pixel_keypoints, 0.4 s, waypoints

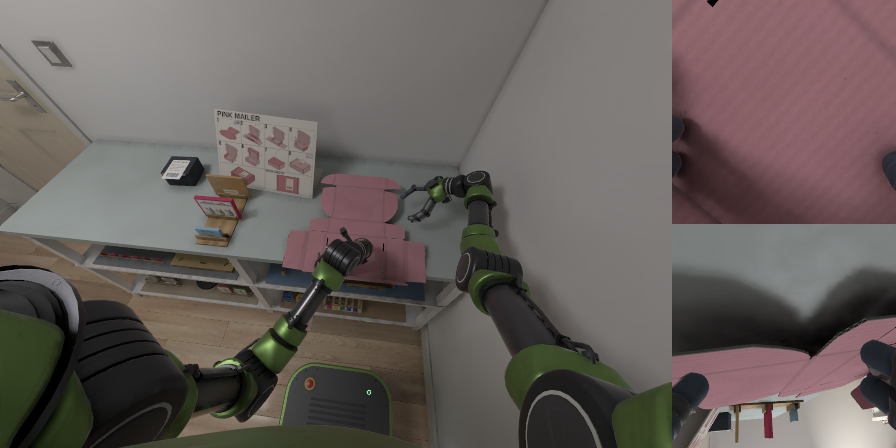R 270 -64 916, -72 49 49, 14 80 -59, 90, tips 0 -54 145, 12 53 147, -12 53 147. L 54 114 855, -10 27 96, 86 -45 22, 119, tips 0 69 145, 12 -67 147, -12 -69 146. Base. Head 7 54. Camera 1586, 0 -58 -81

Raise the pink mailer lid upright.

R601446501567455505577491497t500500500i500500500m500500500 L519555488530535484498564507t500500500i500500500m500505502 B500500500 E499500
